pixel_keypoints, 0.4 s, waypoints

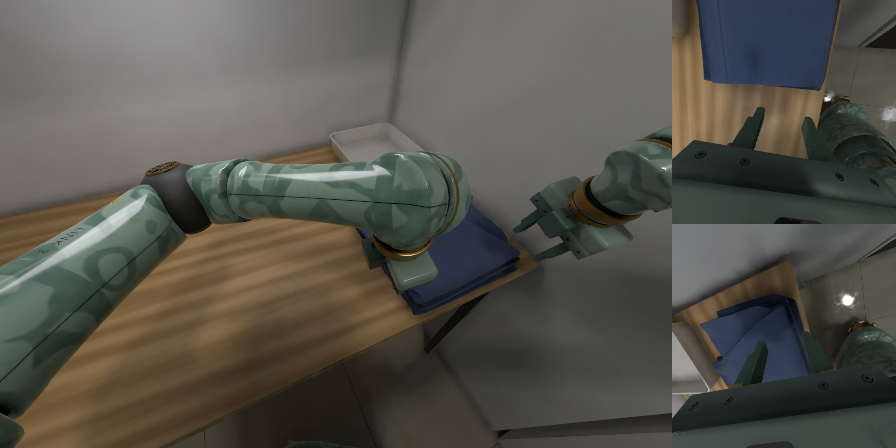R 362 32 448, 3 45 89, 30 85 -43, 48. L 92 70 400, 12 45 89, 29 84 -46, 52. Base. Head 7 47. Camera 1259, 0 -68 -74

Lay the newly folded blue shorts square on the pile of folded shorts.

R737487576674507555695548569 L609543526599608524580552516 B500500500
